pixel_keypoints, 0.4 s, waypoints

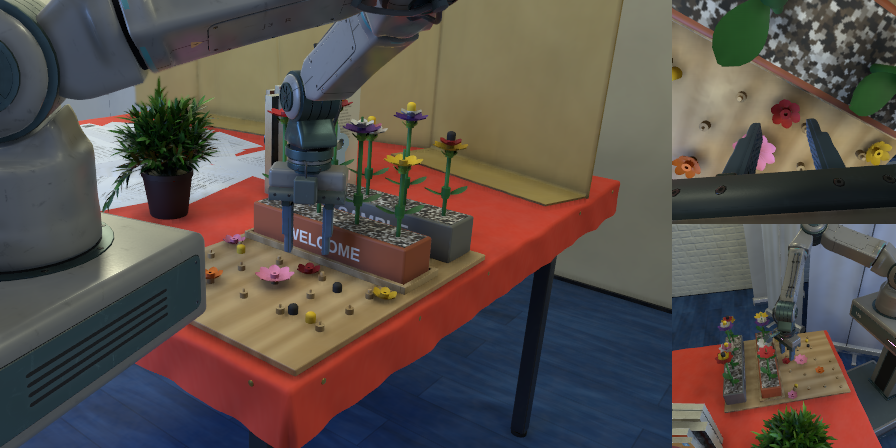R -43 30 1025, -4 94 34, 99 7 -8, 45. Base. Camera 442, 4 -94 -34

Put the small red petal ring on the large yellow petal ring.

R474446516452555516492560516 B500500500
